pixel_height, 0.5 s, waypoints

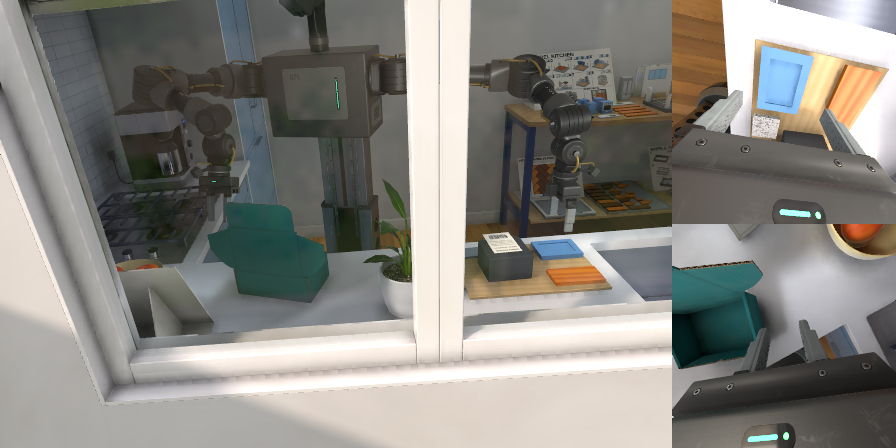R -399 580 1314, -12 94 -32, -94 0 34, 40. L 588 659 1283, 0 100 0, -4 0 -100, 106. Base. Camera 779, -4 43 90, 100 9 0

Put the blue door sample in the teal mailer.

R218217199500500500500 L556247023500496500500 B500500500
